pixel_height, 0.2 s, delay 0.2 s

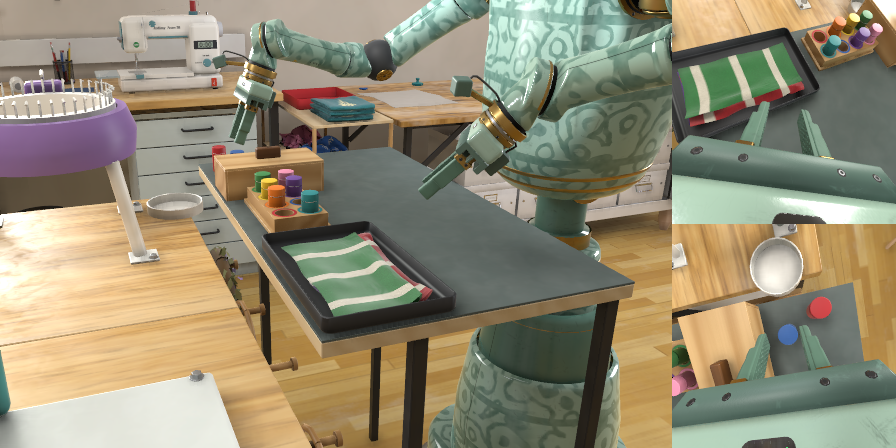R -205 337 1412, -35 93 -14, -36 0 93, 41. L 143 304 970, -69 71 16, 24 1 97, 39. Base. Camera 427, 0 35 94, 100 -1 0

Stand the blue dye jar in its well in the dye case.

R236145068500500500500 L430184123 B500500500
